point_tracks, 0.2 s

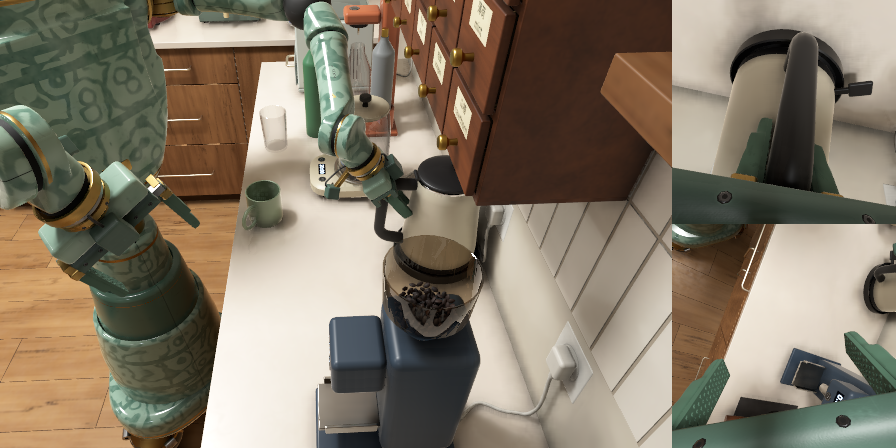R -227 35 601, 27 45 85, 69 -71 15, 110. L 135 -35 954, 60 57 57, -5 -68 73, 24. Camera 759, -1 -74 -68
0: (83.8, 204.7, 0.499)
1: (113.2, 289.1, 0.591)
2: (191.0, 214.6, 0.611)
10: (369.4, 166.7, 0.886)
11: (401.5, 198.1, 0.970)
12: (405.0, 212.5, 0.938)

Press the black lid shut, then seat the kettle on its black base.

0: (83.2, 204.9, 0.499)
1: (112.7, 289.3, 0.591)
2: (190.7, 214.7, 0.611)
10: (367.5, 167.8, 0.887)
11: (401.6, 202.0, 0.962)
12: (403.1, 208.7, 0.947)
